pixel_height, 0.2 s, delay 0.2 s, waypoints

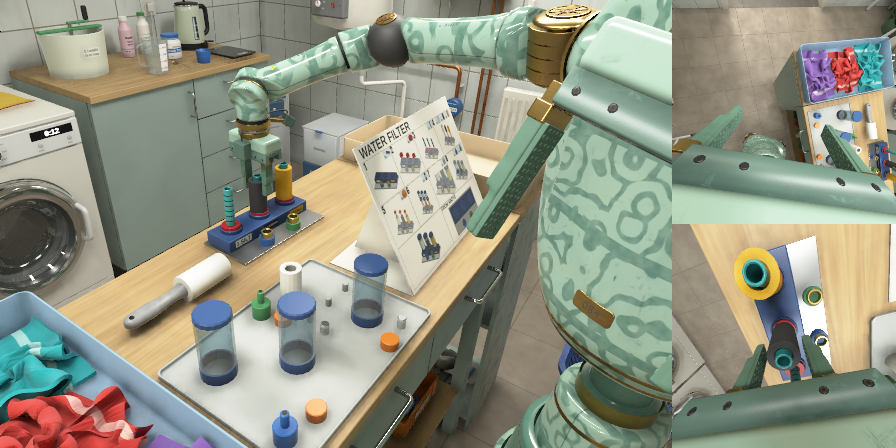R -158 488 983, 1 100 2, 78 1 -63, 49. L 129 155 210, -41 91 -11, -52 -13 85, 110. Base. Camera 598, 1 51 86, 100 -3 0

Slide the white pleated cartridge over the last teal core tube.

R255165160500500500500 L572281442500501499500 B500500500
